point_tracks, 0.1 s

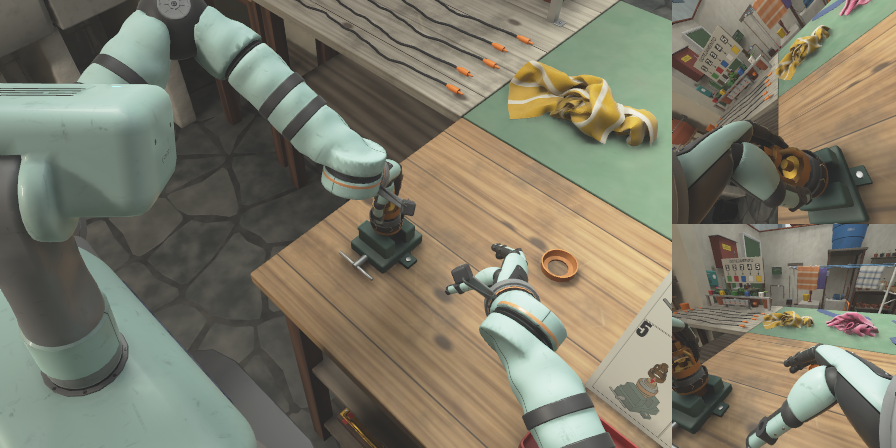R 200 65 845, -41 5 91, 76 -53 37, 81, tips 13 -10 103, 18 89 104, 3 90 105. L 81 -32 955, 6 62 78, -38 73 -56, 52, tips 13 -7 104, 17 -72 106, 4 -71 105. Base. Camera 839, -6 -63 -78
0: (535.5, 270.8, 0.736)
1: (450.8, 288.9, 0.826)
2: (498.3, 249.2, 0.864)
3: (0.013, -0.010, 0.103)
4: (0.018, 0.089, 0.104)
5: (0.003, 0.090, 0.105)
10: (386.2, 149.7, 0.862)
11: (377.9, 219.6, 0.935)
12: (392.7, 187.8, 0.976)
13: (0.013, -0.007, 0.104)
14: (0.017, -0.072, 0.106)
15: (0.004, -0.071, 0.105)
base: (0.000, 0.000, 0.000)

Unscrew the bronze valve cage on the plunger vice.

0: (535.2, 270.6, 0.736)
1: (450.7, 288.9, 0.826)
2: (498.2, 249.2, 0.864)
10: (385.7, 148.8, 0.862)
11: (369.7, 215.2, 0.941)
12: (400.3, 190.9, 0.970)
13: (0.013, -0.006, 0.104)
14: (0.017, -0.071, 0.106)
